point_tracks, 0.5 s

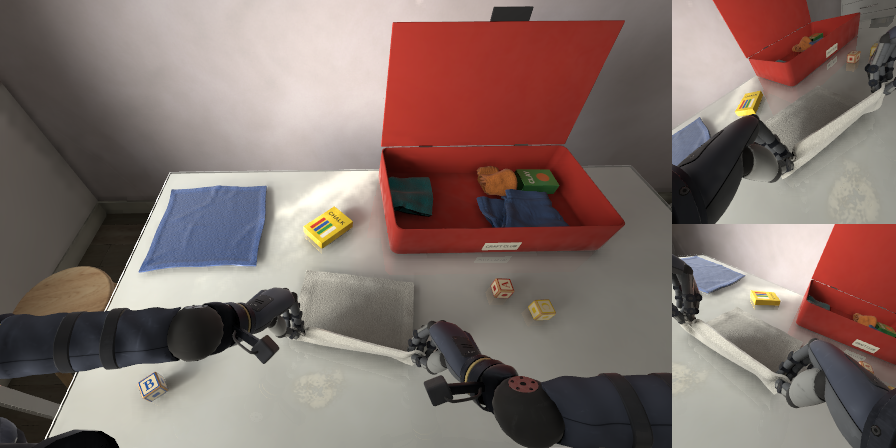R 146 238 582, -33 55 77, 1 -81 59, 0, tips 16 43 122, 21 58 125, 5 55 124, -13 53 122, -27 55 109. L -73 202 618, 32 66 67, -41 74 -53, 0, tips 13 -37 125, 17 -50 125, 4 -49 127, -13 -47 122, -28 -49 110. Base. Head 8 50. Camera 672, 0 -64 -77
0: (456.9, 335.7, 0.490)
1: (416.4, 360.2, 0.576)
2: (414.9, 348.6, 0.587)
3: (0.016, 0.043, 0.122)
4: (0.021, 0.058, 0.125)
5: (0.005, 0.055, 0.124)
6: (-0.013, 0.053, 0.122)
7: (-0.027, 0.055, 0.109)
10: (267.9, 295.8, 0.537)
11: (294.4, 332.4, 0.613)
12: (299.3, 322.9, 0.624)
13: (0.013, -0.037, 0.125)
14: (0.017, -0.050, 0.125)
15: (0.004, -0.049, 0.127)
16: (-0.013, -0.047, 0.122)
17: (-0.028, -0.049, 0.110)
base: (0.000, 0.000, 0.000)
head: (0.140, 0.873)

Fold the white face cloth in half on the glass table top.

0: (455.5, 350.2, 0.488)
1: (415.1, 372.4, 0.574)
2: (413.7, 360.5, 0.586)
3: (0.018, 0.058, 0.115)
4: (0.020, 0.045, 0.120)
5: (0.004, 0.053, 0.123)
10: (266.0, 307.5, 0.535)
11: (292.7, 342.9, 0.610)
12: (297.8, 333.2, 0.621)
13: (0.018, -0.064, 0.114)
14: (0.019, -0.036, 0.120)
15: (0.005, -0.040, 0.122)
16: (-0.013, -0.048, 0.122)
17: (-0.028, -0.050, 0.109)
